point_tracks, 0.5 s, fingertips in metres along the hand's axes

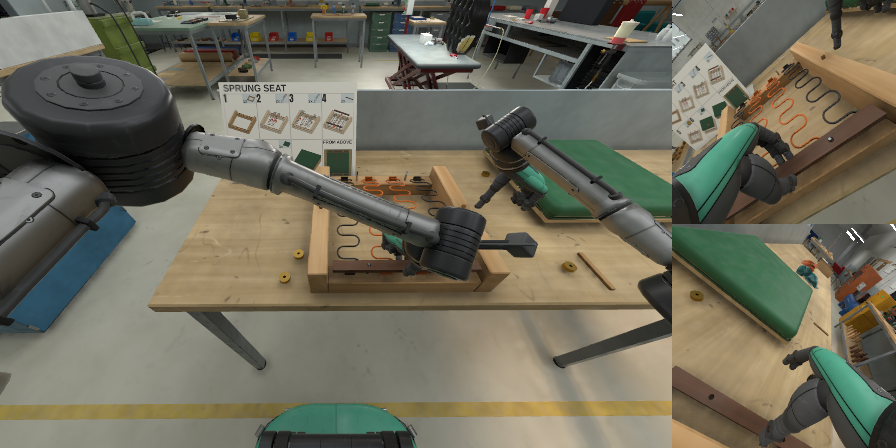R 419 -50 565, -1 69 72, 100 0 1, 96, tips 15 -9 124, 24 103 125, 6 103 125, -10 40 66, -21 39 59. L 140 79 455, 0 69 73, -1 73 -69, 19, tips 15 -28 124, 24 -62 125, 6 -62 125, -10 -43 56, -22 -42 51. Base. Head 0 38. Camera 467, 0 -68 -73
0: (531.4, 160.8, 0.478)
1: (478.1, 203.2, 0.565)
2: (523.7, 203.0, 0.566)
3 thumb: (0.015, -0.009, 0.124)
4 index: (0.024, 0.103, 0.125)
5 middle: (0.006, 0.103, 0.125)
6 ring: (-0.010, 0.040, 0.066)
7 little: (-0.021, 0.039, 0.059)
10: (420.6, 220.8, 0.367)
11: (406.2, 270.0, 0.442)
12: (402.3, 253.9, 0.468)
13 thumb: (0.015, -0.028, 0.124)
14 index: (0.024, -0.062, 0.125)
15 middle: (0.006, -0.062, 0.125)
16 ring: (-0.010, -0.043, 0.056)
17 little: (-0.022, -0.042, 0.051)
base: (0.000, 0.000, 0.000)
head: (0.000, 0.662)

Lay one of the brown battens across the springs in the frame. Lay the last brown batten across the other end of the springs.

0: (531.2, 160.8, 0.479)
1: (478.0, 203.2, 0.565)
2: (523.5, 203.0, 0.566)
10: (419.0, 223.9, 0.373)
11: (404.3, 268.8, 0.452)
12: (401.9, 259.0, 0.469)
13 thumb: (0.017, -0.048, 0.118)
14 index: (0.022, -0.051, 0.121)
15 middle: (0.005, -0.053, 0.121)
